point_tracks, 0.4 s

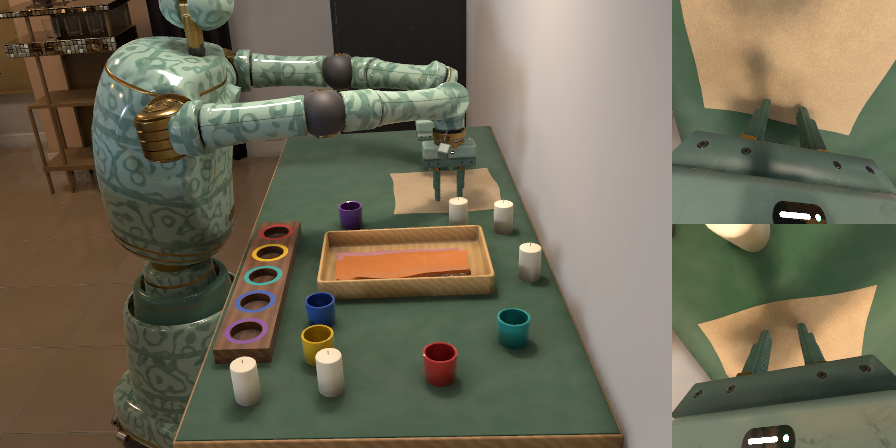R 250 -66 1550, 7 90 43, -100 5 5, 37. L 255 -144 1702, 9 90 43, -100 6 8, 37. Base. Camera 1467, -8 -90 -44
0: (447.8, 142.0, 1.498)
1: (460.5, 192.6, 1.549)
2: (434.6, 194.0, 1.552)
10: (438.6, 116.7, 1.651)
11: (428.0, 164.9, 1.705)
12: (451.6, 163.3, 1.700)
base: (0.000, 0.000, 0.000)

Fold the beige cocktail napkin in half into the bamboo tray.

0: (448.0, 142.6, 1.499)
1: (460.9, 193.2, 1.549)
2: (434.8, 194.6, 1.552)
10: (438.7, 117.6, 1.651)
11: (428.1, 165.8, 1.706)
12: (451.7, 164.2, 1.701)
